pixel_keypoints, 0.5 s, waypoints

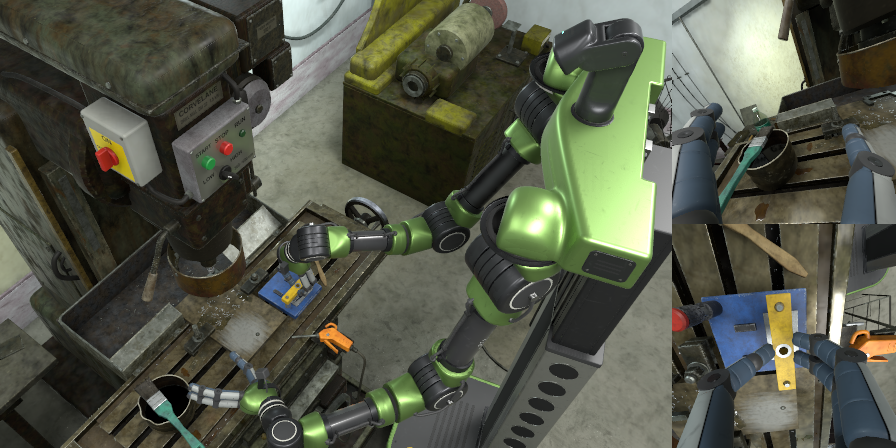R -102 163 1549, 4 66 75, 82 41 -40, 17, tips 0 -18 145, 12 16 146, -12 16 147. L -266 332 1289, -88 -37 31, 43 -31 85, 126, tips 0 75 145, 12 -74 147, -12 -74 147. Base. Camera 1355, 1 -64 -77

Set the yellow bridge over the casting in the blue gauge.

R457549502455585503467596501t500497500i500504500m500504500 L425759500t500500500 B500500500
